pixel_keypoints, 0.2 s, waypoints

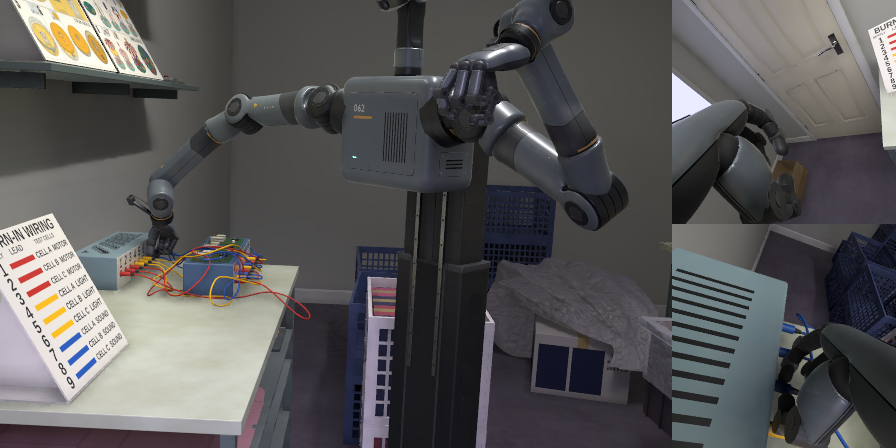R -545 102 2107, -33 94 7, 29 3 96, 3, tips 16 34 107, 25 60 109, 6 45 63, -14 43 56. L 191 -149 1050, -20 98 4, 79 14 59, 10, tips 18 -28 107, 26 -65 109, 6 -44 75, -13 -40 67. Base. Camera 1307, 4 -99 -16

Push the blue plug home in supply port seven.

R331493500315550498321549502t500499500i500501500m500500500r500500500 L643231500634353501618345499t500500499i500499500m500500500r500499500 B500500500
